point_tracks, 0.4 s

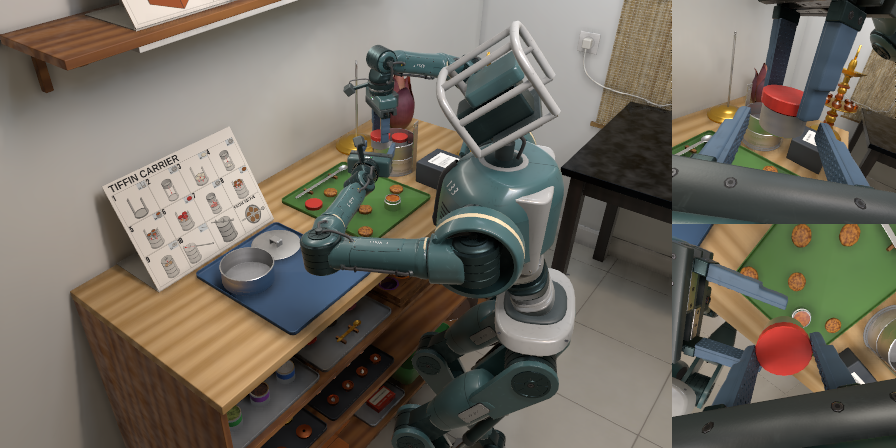R 121 -248 1703, 3 82 57, -31 -53 79, 53. L 116 -211 1700, 28 -56 78, 96 13 -25, 68. Base. Camera 1050, -3 -82 -57
0: (379.9, 91.0, 1.635)
1: (384.3, 138.0, 1.674)
2: (374.6, 126.9, 1.732)
10: (366.8, 167.4, 1.607)
11: (393.3, 147.5, 1.689)
12: (361.9, 144.2, 1.711)
base: (0.000, 0.000, 0.000)

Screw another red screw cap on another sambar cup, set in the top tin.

0: (380.3, 90.8, 1.632)
1: (384.2, 137.1, 1.676)
2: (375.2, 127.4, 1.725)
10: (369.9, 162.5, 1.628)
11: (395.7, 143.1, 1.711)
12: (364.7, 139.9, 1.733)
